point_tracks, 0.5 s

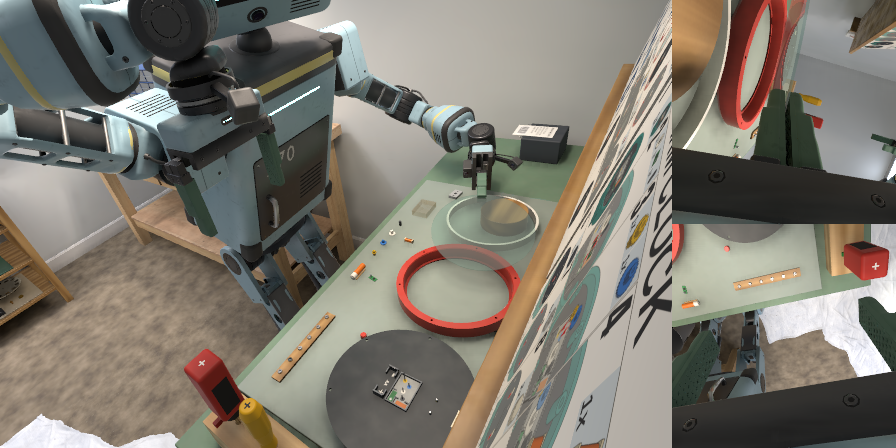R -116 -31 496, 18 80 57, -58 55 -60, 110. L 348 -68 941, -23 76 -61, -24 -65 -72, 1. Base. Camera 651, -18 -80 -57
0: (208.7, 105.1, 0.428)
1: (277.2, 173.4, 0.535)
2: (202.5, 226.8, 0.457)
10: (480.8, 161.0, 1.014)
11: (480.9, 191.2, 0.933)
12: (480.7, 197.5, 0.948)
base: (0.000, 0.000, 0.000)

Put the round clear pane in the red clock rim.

0: (208.3, 104.8, 0.428)
1: (277.0, 173.2, 0.535)
2: (202.2, 226.6, 0.457)
10: (465.0, 178.4, 0.951)
11: (462.3, 213.7, 0.873)
12: (462.4, 219.4, 0.888)
